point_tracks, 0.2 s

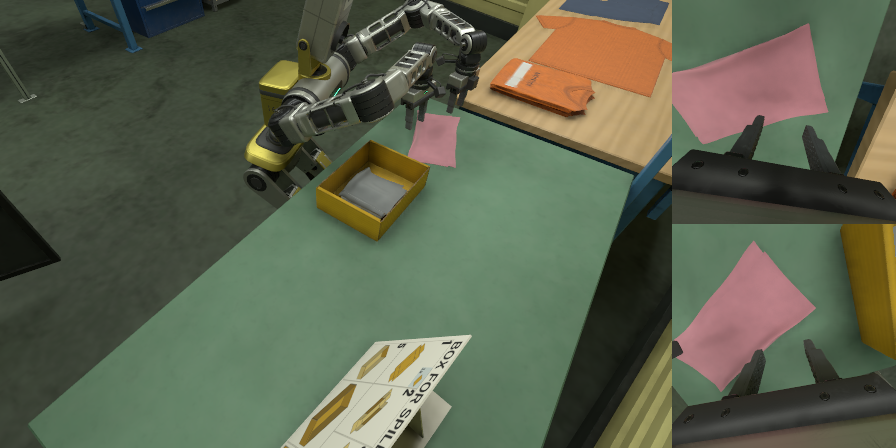R 251 -326 1216, 4 69 72, -70 53 -48, 54. L 401 -398 1286, -2 65 76, 70 -54 48, 54. Base. Camera 1622, 2 -65 -76
0: (418.5, 84.3, 1.129)
1: (421.0, 115.7, 1.233)
2: (407.0, 125.2, 1.198)
10: (464.2, 70.5, 1.194)
11: (460.4, 100.3, 1.303)
12: (448.3, 108.9, 1.268)
base: (0.000, 0.000, 0.000)

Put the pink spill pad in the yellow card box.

0: (419.0, 83.7, 1.140)
1: (420.5, 114.1, 1.247)
2: (409.4, 124.8, 1.207)
10: (465.8, 74.2, 1.191)
11: (460.5, 103.3, 1.302)
12: (451.3, 113.2, 1.262)
